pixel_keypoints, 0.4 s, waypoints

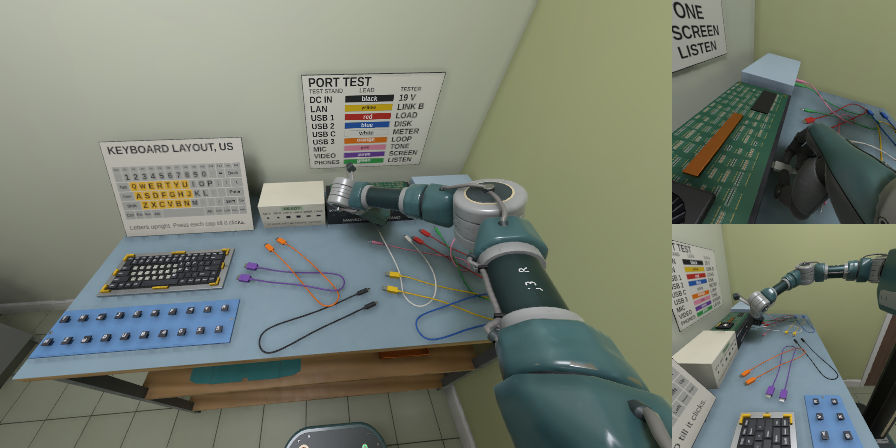R 131 -22 768, 3 36 93, 100 1 -4, 1, tips 15 34 106, 18 57 109, 7 45 63, -10 43 56, -21 41 51. Base. Head -4 45. Camera 569, 0 -71 -71

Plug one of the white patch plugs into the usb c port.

R543464503535487502538487503t507521488i504480485m500500500r500500500l500500500 B500500500
